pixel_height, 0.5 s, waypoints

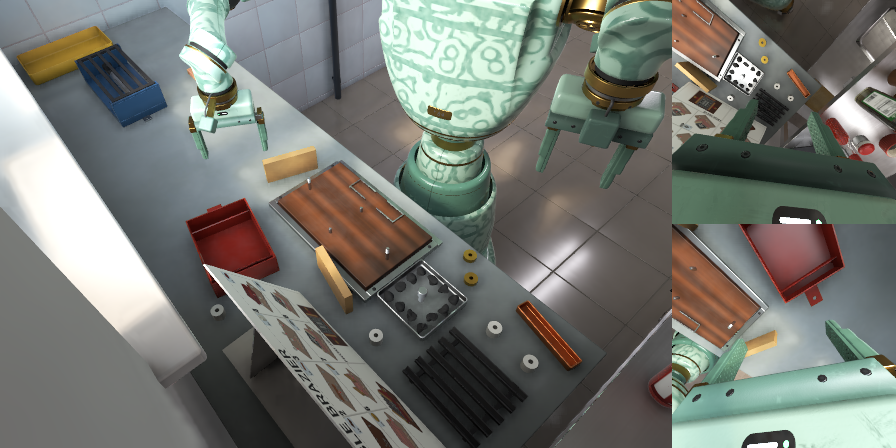R -241 638 715, -1 100 2, -99 -1 -16, 110. L 292 458 444, 0 100 0, 91 0 -42, 70. Base. Camera 828, -4 78 62, 100 5 0

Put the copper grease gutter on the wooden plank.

R233147191 L564269183501438499473
